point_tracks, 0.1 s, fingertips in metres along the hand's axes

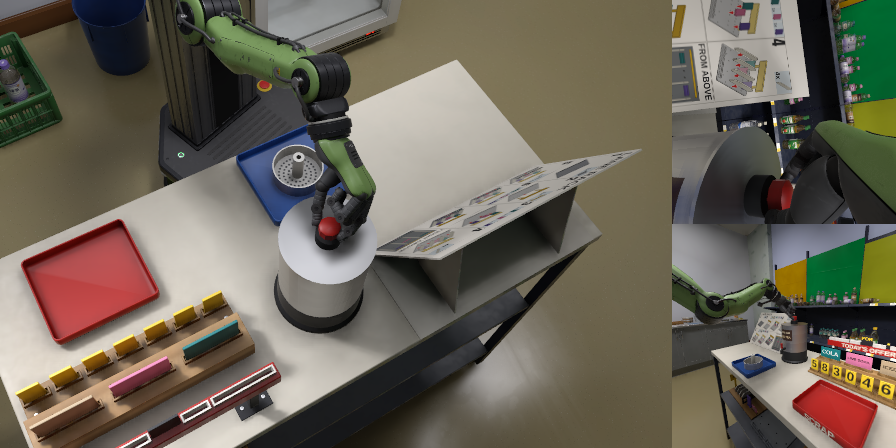R -9 3 1076, -41 83 38, 84 50 -19, 17, tips 16 26 124, 15 70 126, 6 45 63, -10 43 56. Base. Camera 2058, 9 -47 -88
0: (362.8, 156.5, 1.031)
1: (319.3, 218.6, 1.080)
2: (339.5, 230.7, 1.073)
3 thumb: (0.016, 0.026, 0.124)
4 index: (0.015, 0.070, 0.126)
5 middle: (0.006, 0.045, 0.063)
6 ring: (-0.010, 0.043, 0.056)
base: (0.000, 0.000, 0.000)

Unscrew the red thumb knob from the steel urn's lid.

0: (361.4, 171.4, 0.996)
1: (320.9, 215.8, 1.083)
2: (337.1, 235.3, 1.069)
3 thumb: (0.016, 0.022, 0.124)
4 index: (0.015, 0.073, 0.126)
6 ring: (-0.010, 0.044, 0.056)
